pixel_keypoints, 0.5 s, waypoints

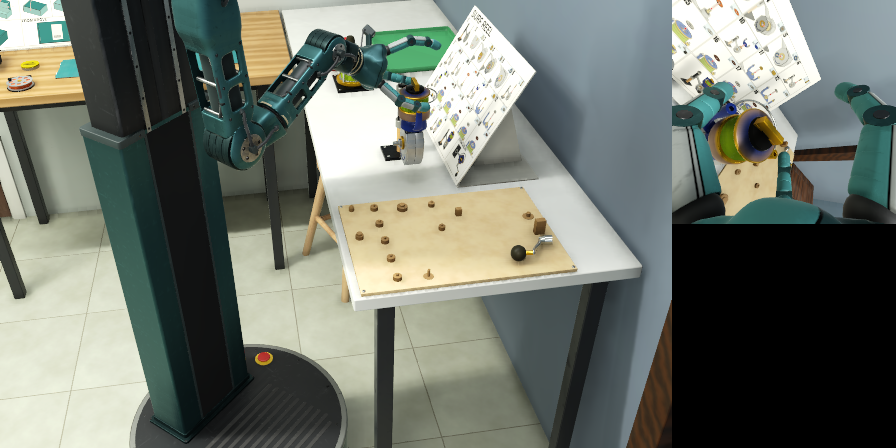R 181 -307 1535, 95 16 27, 26 9 -96, 128, tips 0 -72 153, 63 36 152, -62 36 153. Base. Camera 883, -3 -82 -57

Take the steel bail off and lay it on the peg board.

R531271505571294506599283503t500500500i500500500m500501500
